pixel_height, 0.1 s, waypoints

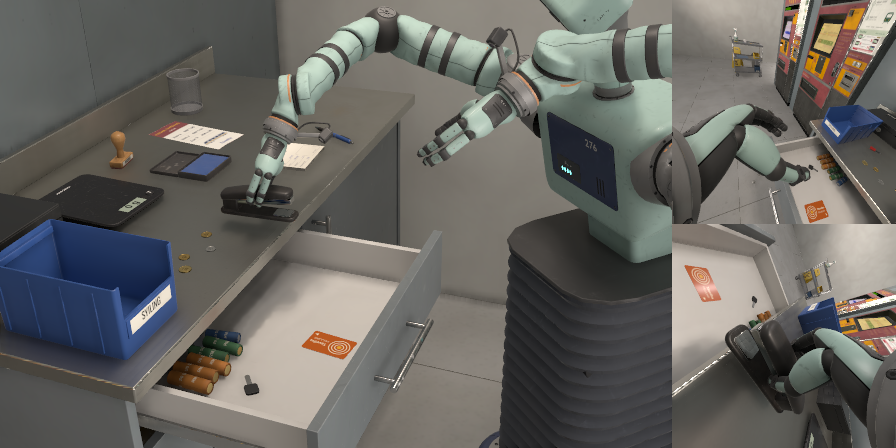R -165 685 1387, -33 94 8, -29 -2 -96, 15, tips 13 26 104, 18 54 105, 4 54 105. L 123 463 1097, -72 60 35, 39 -8 92, 59, tips 13 -4 104, 18 -75 105, 4 -77 105. Camera 889, -2 47 88, 100 4 0

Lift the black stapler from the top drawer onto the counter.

R236199194499505500486t502514496i499489497m500496498 L434142426500500500485t500492500i500508500m500508500
